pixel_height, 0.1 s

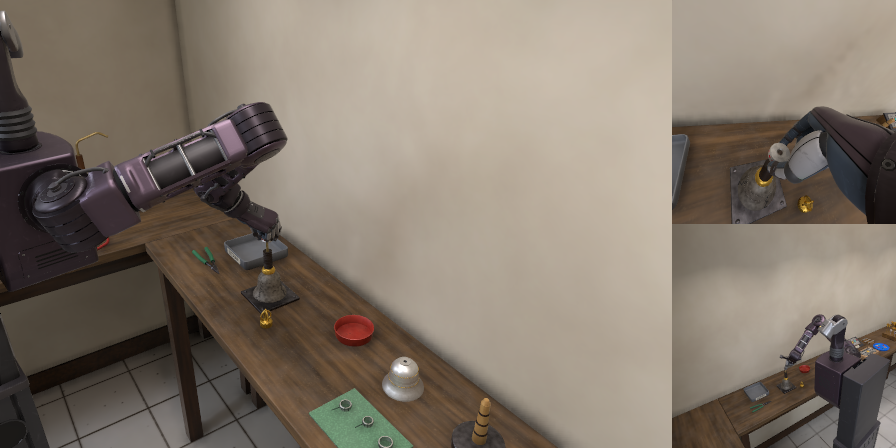R -157 594 1091, 2 94 34, 100 0 -7, 13, tips 13 21 104, 12 56 105, 5 37 57, -8 33 51, -18 33 46. Base. Camera 768, 1 46 89, 100 -1 0

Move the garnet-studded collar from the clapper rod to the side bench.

R272233182500500500487t501515496i502485495m500500498r500500498l500500499
